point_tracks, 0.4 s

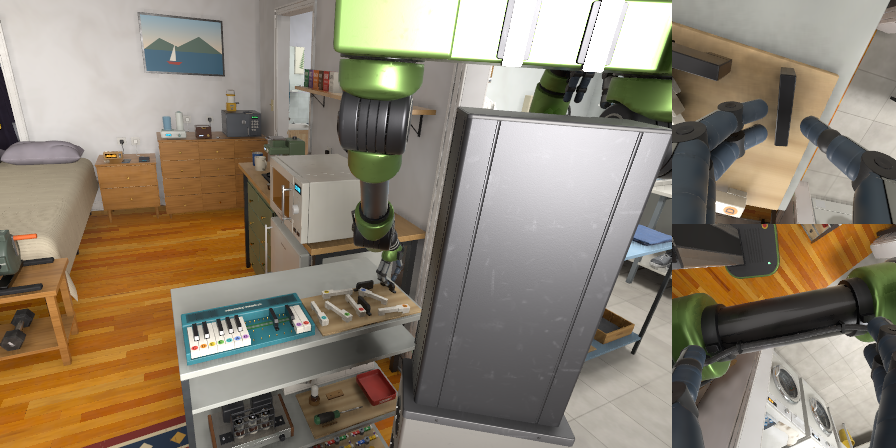R 519 -259 785, -6 92 38, 15 -37 92, 126, tips 0 -75 146, 12 74 147, -12 74 147. L 204 211 1462, -6 92 38, 81 -18 56, 26, tips 0 22 145, 12 -21 146, -12 -21 147. Base. Camera 1641, 6 -92 -38
0: (607.2, 31.7, 0.739)
1: (605.3, 99.4, 0.718)
2: (572.6, 94.6, 0.852)
3: (0.000, -0.075, 0.146)
4: (0.012, 0.074, 0.147)
5: (-0.012, 0.074, 0.147)
10: (392.0, 250.1, 1.416)
11: (392.7, 276.7, 1.475)
12: (384.0, 279.8, 1.449)
13: (0.000, 0.022, 0.145)
14: (0.012, -0.021, 0.146)
15: (-0.012, -0.021, 0.147)
base: (0.000, 0.000, 0.000)

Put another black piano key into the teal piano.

0: (607.2, 31.7, 0.739)
1: (605.3, 99.4, 0.718)
2: (572.7, 94.6, 0.852)
10: (391.9, 251.3, 1.418)
11: (391.4, 278.2, 1.473)
12: (385.2, 280.4, 1.454)
13: (0.000, 0.016, 0.143)
14: (0.012, -0.016, 0.146)
15: (-0.012, -0.015, 0.145)
